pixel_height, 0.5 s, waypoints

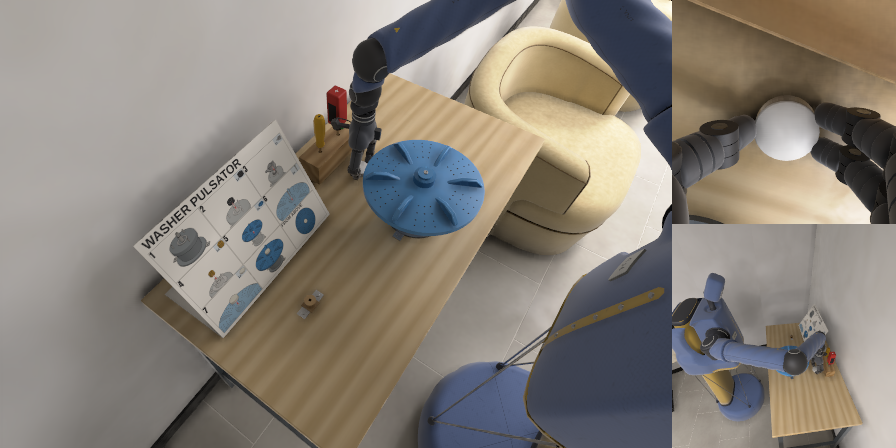R 68 916 833, 0 100 0, 33 1 94, 43, tips 0 -33 176, 15 32 178, -15 33 178. Base. Camera 940, 0 82 57, 100 0 0

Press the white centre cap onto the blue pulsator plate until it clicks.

R360150086500500500484t500520494i500484496m500483495 B500500500
